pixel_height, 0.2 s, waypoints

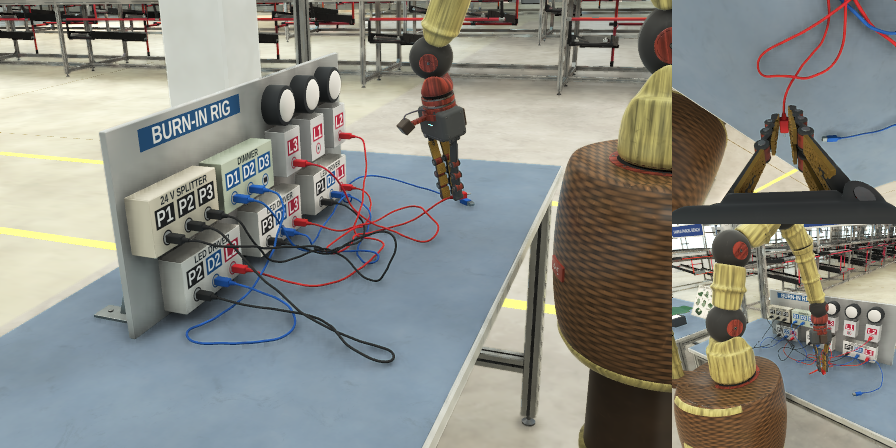R 223 467 1449, 18 98 10, -44 0 90, 14. Camera 558, -1 35 94, 100 4 0

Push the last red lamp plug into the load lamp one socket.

R439181104500464500486
